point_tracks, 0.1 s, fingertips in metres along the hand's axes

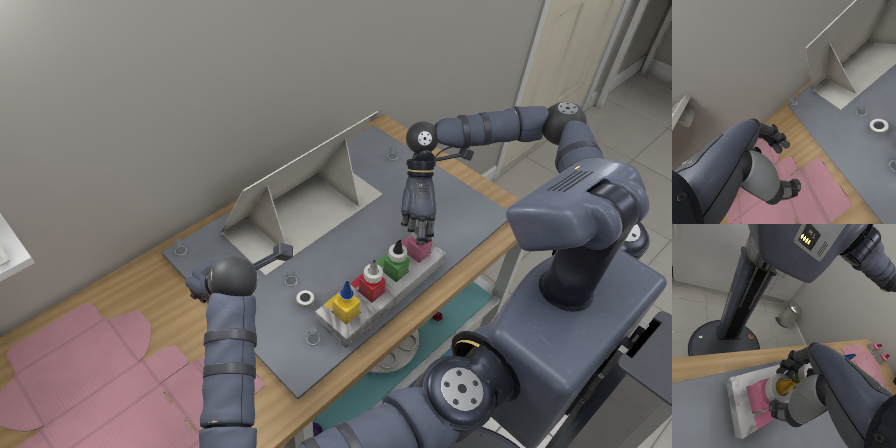R 204 16 1330, 0 67 74, -4 74 -67, 37, tips 15 19 124, 24 71 126, 7 72 125, -10 40 66, -22 39 59. L -206 144 1046, -1 67 74, 59 60 -54, 48, tips 15 -15 125, 24 -78 126, 6 -78 125, -10 -41 66, -21 -39 59. Base. Camera 1985, 1 -67 -74
0: (427.3, 193.7, 1.241)
1: (420.2, 220.8, 1.349)
2: (421.8, 238.7, 1.311)
3 thumb: (0.015, 0.019, 0.124)
4 index: (0.024, 0.071, 0.126)
5 middle: (0.007, 0.072, 0.125)
6 ring: (-0.010, 0.040, 0.066)
7 little: (-0.022, 0.039, 0.059)
10: (214.9, 260.3, 0.957)
11: (233.7, 312.6, 1.028)
12: (216.0, 288.1, 1.064)
13 thumb: (0.015, -0.015, 0.125)
14 index: (0.024, -0.078, 0.126)
15 middle: (0.006, -0.078, 0.125)
16 ring: (-0.010, -0.041, 0.066)
17 little: (-0.021, -0.039, 0.059)
base: (0.000, 0.000, 0.000)

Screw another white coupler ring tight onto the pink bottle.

0: (427.2, 193.7, 1.241)
1: (422.8, 223.5, 1.343)
2: (418.9, 236.0, 1.317)
3 thumb: (0.016, 0.026, 0.123)
4 index: (0.023, 0.068, 0.125)
5 middle: (0.007, 0.071, 0.125)
10: (215.0, 260.5, 0.956)
11: (233.8, 312.7, 1.028)
12: (216.1, 288.3, 1.064)
15 middle: (0.006, -0.079, 0.126)
